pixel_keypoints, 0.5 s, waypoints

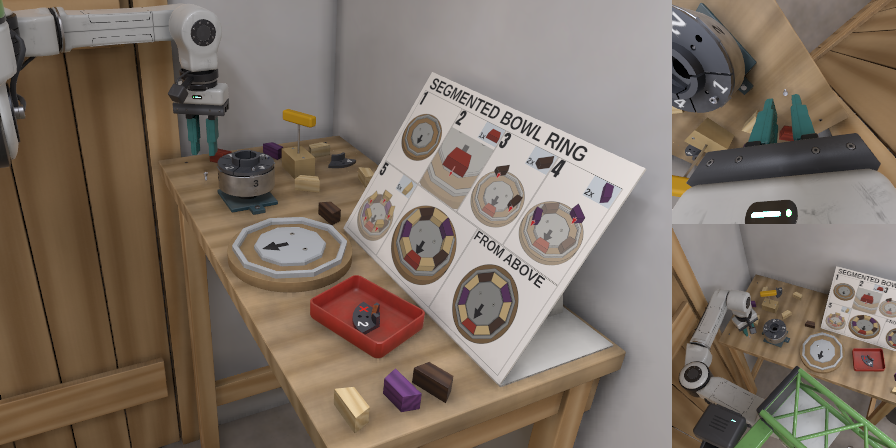R -255 -148 1205, -3 88 48, -100 -6 4, 23. Base. Camera 527, 4 -88 -48

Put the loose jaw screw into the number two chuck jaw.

R365332521380420520359418520 B500500500
